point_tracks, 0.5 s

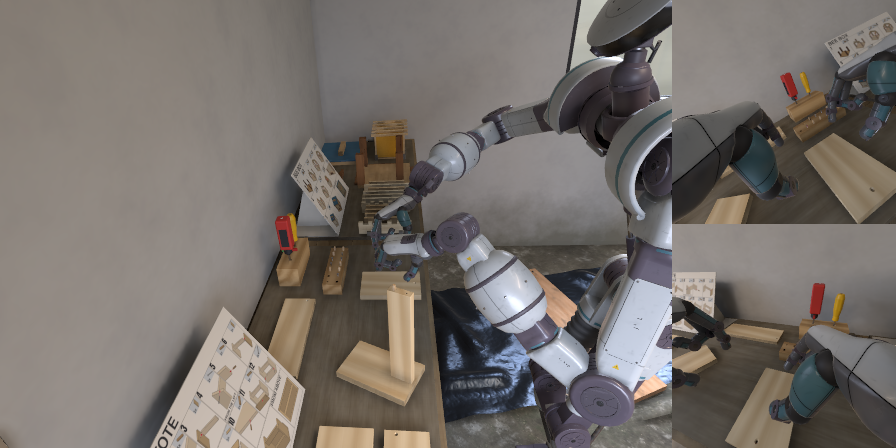R 171 72 1351, 1 100 -6, -100 1 9, 39, tips 22 18 153, 21 98 155, 9 55 93. L 160 130 1205, -11 72 69, 94 31 -17, 38, tips 21 -18 153, 21 -98 154, 8 -54 93. Base. Camera 1704, -9 -87 -49
0: (389.2, 207.9, 1.359)
1: (399.4, 246.2, 1.348)
2: (380.4, 246.4, 1.354)
3: (0.022, 0.018, 0.153)
4: (0.021, 0.098, 0.155)
5: (0.009, 0.055, 0.093)
10: (401.9, 239.9, 1.123)
11: (402.6, 273.2, 1.200)
12: (382.4, 266.4, 1.210)
13: (0.021, -0.018, 0.153)
14: (0.021, -0.098, 0.154)
15: (0.008, -0.054, 0.093)
base: (0.000, 0.000, 0.000)

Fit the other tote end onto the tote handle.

0: (389.3, 216.7, 1.419)
1: (399.4, 253.3, 1.403)
2: (381.2, 253.7, 1.412)
3: (0.022, 0.017, 0.153)
4: (0.021, 0.098, 0.154)
5: (0.009, 0.055, 0.092)
10: (389.1, 259.5, 1.152)
11: (399.2, 276.7, 1.252)
12: (378.9, 275.4, 1.261)
15: (0.008, -0.054, 0.092)
